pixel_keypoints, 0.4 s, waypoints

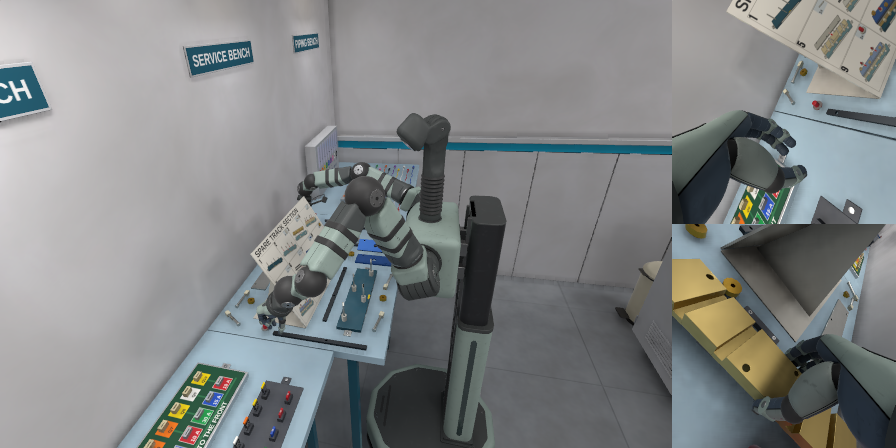R -123 43 1622, 14 79 59, -25 61 -75, 51, tips 15 9 105, 16 73 105, 3 73 105, -11 72 102. L -160 275 964, 6 88 48, 76 27 -60, 22, tips 12 -22 104, 20 -57 105, 5 -57 105, -9 -34 55. Base. Camera 842, -6 -88 -48

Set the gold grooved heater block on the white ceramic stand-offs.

R478464477485493472479503480t501542485i500472495m501485497r501494500 L434599498446658496434646501t500500500i500500500m500500500r500500500 B499500500
